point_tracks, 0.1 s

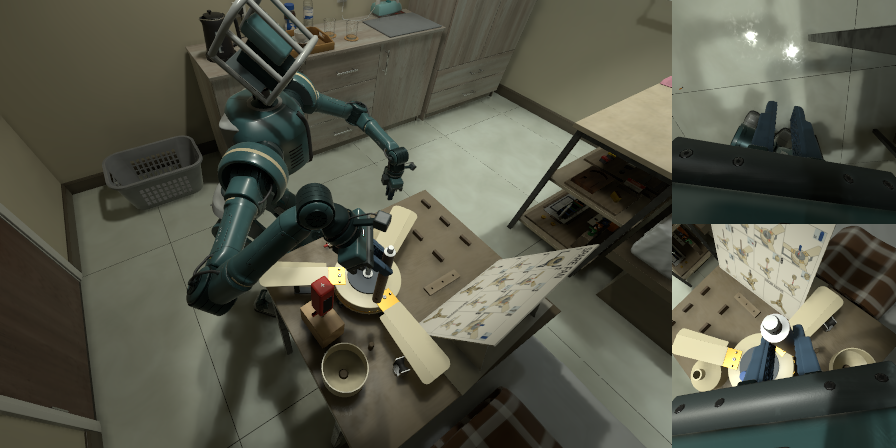R 100 81 623, 65 53 55, -7 76 -64, 22. L 229 -124 1325, -4 63 77, 19 76 -62, 18. Base. Camera 1607, 4 -64 -77
0: (347.2, 232.7, 0.557)
1: (383.9, 254.2, 0.637)
2: (384.6, 271.9, 0.610)
10: (393.2, 173.1, 1.232)
11: (389.5, 197.4, 1.313)
12: (386.9, 191.2, 1.336)
base: (0.000, 0.000, 0.000)

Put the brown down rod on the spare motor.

0: (347.2, 214.7, 0.579)
1: (383.2, 246.5, 0.644)
2: (382.1, 254.3, 0.632)
10: (393.2, 173.1, 1.232)
11: (389.5, 197.4, 1.313)
12: (386.8, 191.2, 1.336)
